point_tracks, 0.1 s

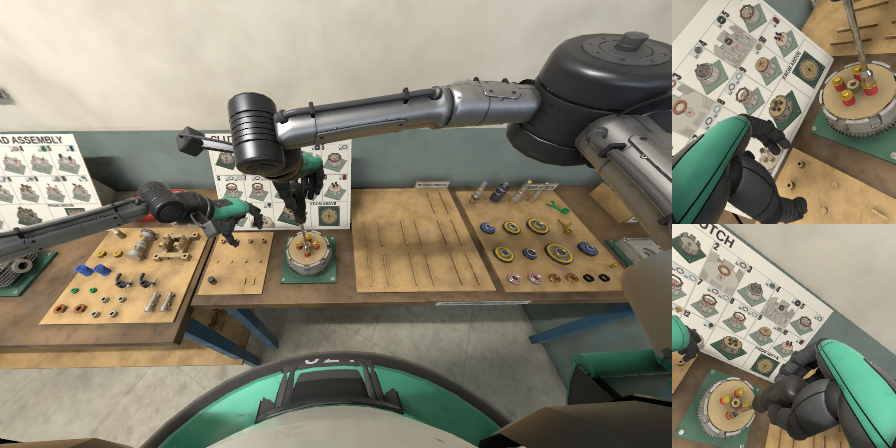R -82 -51 452, 0 63 78, 15 -77 62, 23, tips 15 29 124, 22 65 125, 4 67 125, -12 61 122, -27 63 110. L -239 24 598, 0 64 77, -56 64 -53, 60, tips 15 -9 124, 23 -84 126, 6 -84 125, -10 -41 66, -21 -39 59. Base. Head -3 51. Camera 596, 0 -62 -78
0: (284.1, 144.2, 0.359)
1: (291.7, 205.4, 0.439)
2: (297.3, 190.7, 0.466)
3: (0.015, 0.029, 0.124)
4: (0.022, 0.065, 0.125)
5: (0.004, 0.067, 0.125)
6: (-0.012, 0.061, 0.122)
7: (-0.027, 0.063, 0.110)
10: (229.1, 200.0, 0.506)
11: (233.7, 242.4, 0.577)
12: (256.8, 222.5, 0.620)
13: (0.015, -0.009, 0.124)
14: (0.023, -0.084, 0.126)
15: (0.006, -0.084, 0.125)
16: (-0.010, -0.041, 0.066)
17: (-0.021, -0.039, 0.059)
base: (0.000, 0.000, 0.000)
head: (-0.051, 0.888)

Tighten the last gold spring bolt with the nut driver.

0: (283.3, 144.5, 0.359)
1: (291.4, 202.6, 0.445)
2: (298.0, 193.6, 0.460)
3: (0.017, 0.045, 0.119)
4: (0.021, 0.055, 0.123)
5: (0.005, 0.059, 0.123)
7: (-0.028, 0.063, 0.110)
10: (229.1, 199.9, 0.506)
11: (233.8, 242.3, 0.577)
12: (256.8, 222.4, 0.619)
16: (-0.010, -0.040, 0.066)
head: (-0.053, 0.886)
